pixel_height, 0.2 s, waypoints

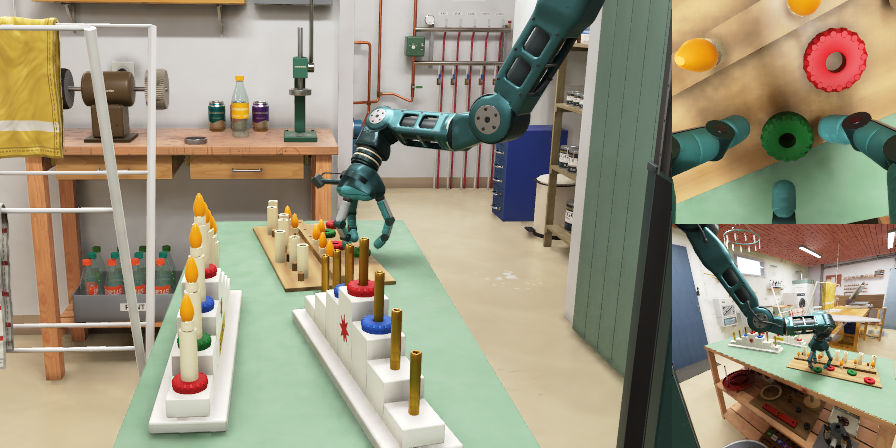R 54 437 1529, 0 100 0, 68 0 73, 57, tips 0 -36 152, 32 18 152, -32 19 152. Base. Camera 479, 0 25 97, 100 -1 0

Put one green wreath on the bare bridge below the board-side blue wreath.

R359240038501500500501t500500500i501500500m499500500 B500500500
